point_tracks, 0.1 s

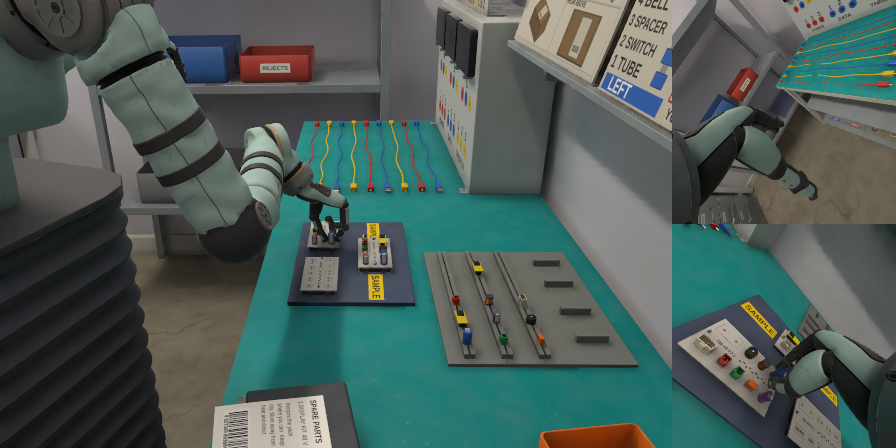R -8 22 1091, 6 91 42, 100 -4 -5, 4, tips 13 27 104, 13 50 106, 5 37 61. L -356 -301 1275, 1 91 42, -38 39 -84, 81, tips 13 10 103, 18 -89 104, 3 -89 105. Base. Camera 511, -2 -91 -42
0: (326.5, 173.1, 1.040)
1: (324.3, 235.5, 1.091)
2: (337.4, 234.9, 1.090)
3: (0.013, 0.027, 0.104)
4: (0.013, 0.050, 0.106)
5: (0.005, 0.037, 0.061)
10: (159.9, 22.3, 1.225)
11: (152.5, 86.1, 1.233)
12: (181.7, 77.0, 1.317)
13: (0.013, 0.010, 0.103)
14: (0.018, -0.089, 0.104)
15: (0.003, -0.089, 0.105)
base: (0.000, 0.000, 0.000)

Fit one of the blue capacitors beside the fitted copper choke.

0: (326.5, 173.1, 1.040)
1: (323.4, 235.5, 1.091)
2: (338.3, 234.8, 1.090)
3: (0.013, 0.024, 0.104)
4: (0.013, 0.052, 0.106)
5: (0.005, 0.037, 0.062)
